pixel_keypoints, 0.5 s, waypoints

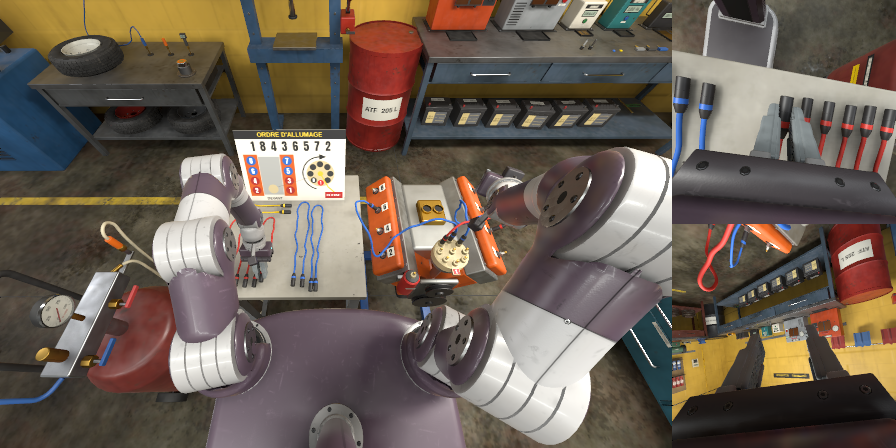R 406 -110 631, 43 -36 83, -87 -42 27, 50. L -257 170 872, -1 84 54, -100 -1 0, 14. Base. Head 0 57. Camera 1742, 0 -54 -84

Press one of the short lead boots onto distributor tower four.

R617457524620439540593432523 L401475292410503367417506365 B500500500
